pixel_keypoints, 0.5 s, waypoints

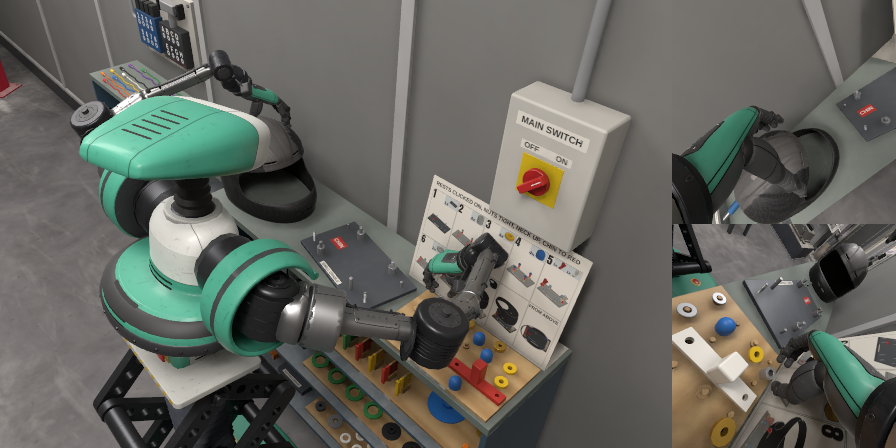R 262 162 1457, 11 68 72, -80 -36 47, 29, tips 15 25 125, 24 69 126, 6 69 125, -10 40 66, -21 39 60. L -182 -256 1584, -1 78 62, -86 32 -41, 96, tips 15 12 123, 21 -106 124, 4 -106 125, -13 -107 122, -28 -104 102. Base. Camera 1095, 0 -78 -62

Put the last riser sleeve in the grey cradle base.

R604564513612616512595602512t500499500i500500500m500500500r500500500l500500500 L429295500 B500500500
